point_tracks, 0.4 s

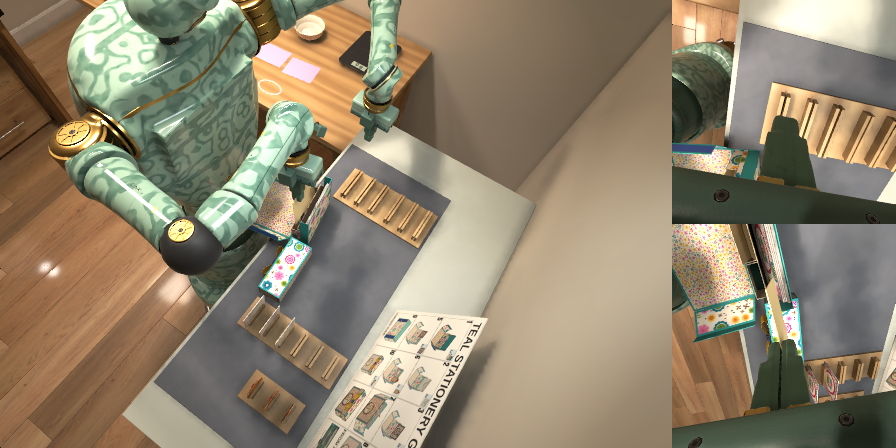R -86 -66 939, 0 58 81, 92 33 -23, 0. L 89 -239 1119, -7 45 89, 83 52 -19, 0. Base. Camera 1875, 7 -46 -89
0: (292.7, 155.9, 0.841)
1: (293.1, 192.4, 0.941)
2: (301.0, 195.1, 0.936)
10: (375.1, 103.3, 1.012)
11: (371.2, 136.5, 1.117)
12: (364.9, 132.9, 1.121)
base: (0.000, 0.000, 0.000)

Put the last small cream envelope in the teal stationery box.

0: (293.4, 121.5, 0.882)
1: (293.7, 159.8, 0.982)
2: (301.2, 162.3, 0.978)
10: (375.1, 103.2, 1.013)
11: (371.2, 136.4, 1.117)
12: (364.9, 132.9, 1.121)
